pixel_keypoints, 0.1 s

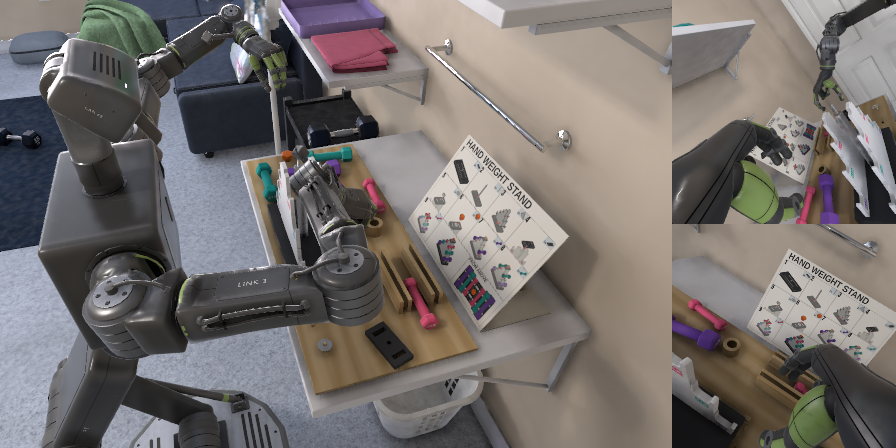R 25 -3 1116, -9 59 80, 91 -28 31, 68, tips 15 5 124, 23 89 125, 6 88 125, -10 40 66, -22 39 59. L -168 -372 1330, 33 89 33, -61 -7 79, 42, tips 15 -18 124, 24 -75 125, 6 -75 125, -10 -40 66, -21 -39 60. Base. Camera 953, -1 -75 -66

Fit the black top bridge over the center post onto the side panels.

R525477492500539487537519491t500500500i500500500m500500500r500500500l501500500 L420226500432295498442290502t500500500i500500500m500500500r500500500l500500499 B500500500
